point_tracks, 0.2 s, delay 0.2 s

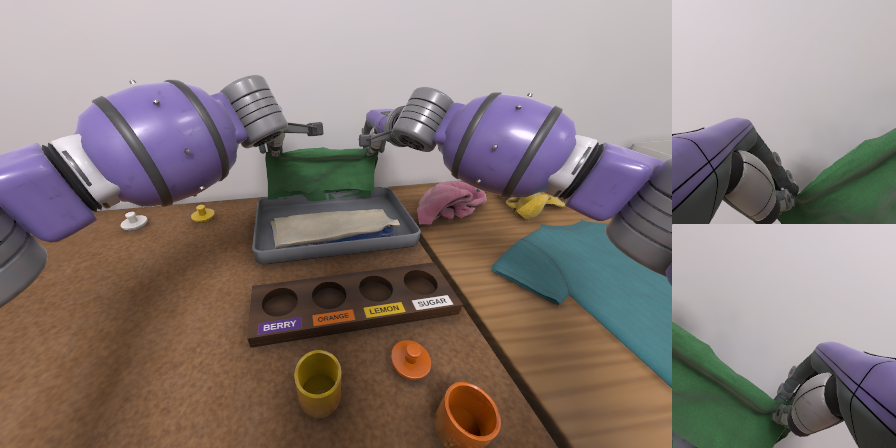R 78 -163 610, -9 41 91, -16 -91 39, 0, tips 17 47 123, 22 59 125, 6 54 125, -13 52 122. L -125 -158 568, -9 41 91, 16 91 -40, 0, tips 13 -39 123, 21 -47 125, 4 -49 123, -13 -47 121. Base. Head -12 35. Camera 365, 0 -81 -58
0: (383.0, 108.1, 0.501)
1: (370.5, 154.1, 0.606)
2: (368.7, 147.0, 0.614)
3: (0.017, 0.047, 0.123)
4: (0.022, 0.059, 0.125)
5: (0.006, 0.054, 0.125)
6: (-0.013, 0.052, 0.122)
10: (267.6, 100.7, 0.460)
11: (275.5, 151.5, 0.564)
12: (274.8, 143.9, 0.572)
13: (0.013, -0.039, 0.123)
14: (0.021, -0.047, 0.125)
15: (0.004, -0.049, 0.123)
16: (-0.013, -0.047, 0.121)
base: (0.000, 0.000, 0.000)
head: (-0.202, 0.619)

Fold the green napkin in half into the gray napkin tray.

0: (383.2, 125.3, 0.512)
1: (370.6, 166.6, 0.618)
2: (368.8, 159.3, 0.625)
3: (0.021, 0.080, 0.102)
4: (0.020, 0.039, 0.116)
5: (0.005, 0.042, 0.119)
10: (270.3, 120.1, 0.468)
11: (277.5, 165.4, 0.574)
12: (276.7, 157.6, 0.581)
13: (0.020, -0.072, 0.105)
14: (0.018, -0.025, 0.113)
15: (0.004, -0.043, 0.120)
